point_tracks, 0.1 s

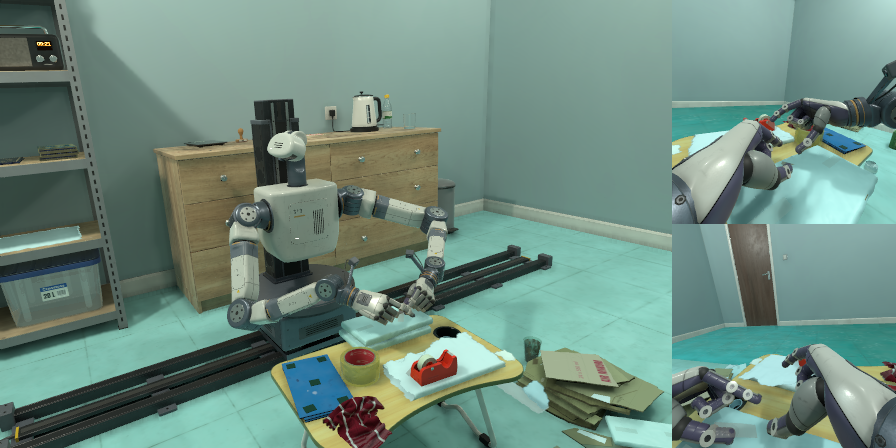R 187 264 1298, 79 53 31, 43 -13 -89, 54, tips 8 0 124, 21 93 125, 6 45 63, -10 43 56, -22 42 51. L 205 264 1381, -68 70 -22, -15 16 98, 12, tips 13 -42 123, 12 -93 127, 6 -45 62, -10 -43 56, -22 -42 51. Base. Camera 978, -5 -96 -27
0: (367.7, 294.2, 1.261)
1: (392.5, 313.4, 1.331)
2: (406.8, 314.8, 1.265)
3: (0.008, 0.000, 0.124)
4: (0.021, 0.093, 0.125)
5: (0.006, 0.045, 0.063)
6: (-0.010, 0.043, 0.056)
7: (-0.022, 0.042, 0.051)
10: (426.4, 280.3, 1.407)
11: (400.0, 308.4, 1.396)
12: (403.0, 308.6, 1.365)
13: (0.013, -0.042, 0.123)
14: (0.012, -0.093, 0.127)
15: (0.006, -0.045, 0.062)
16: (-0.010, -0.043, 0.056)
17: (-0.022, -0.042, 0.051)
base: (0.000, 0.000, 0.000)

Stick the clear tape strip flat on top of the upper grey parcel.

0: (367.5, 293.8, 1.261)
1: (392.5, 313.0, 1.330)
2: (406.7, 314.3, 1.265)
3: (0.010, 0.001, 0.124)
5: (0.006, 0.044, 0.063)
6: (-0.011, 0.042, 0.056)
7: (-0.021, 0.041, 0.051)
10: (424.1, 282.0, 1.401)
11: (398.1, 310.7, 1.389)
12: (400.8, 310.6, 1.358)
13: (0.013, -0.043, 0.123)
14: (0.011, -0.095, 0.127)
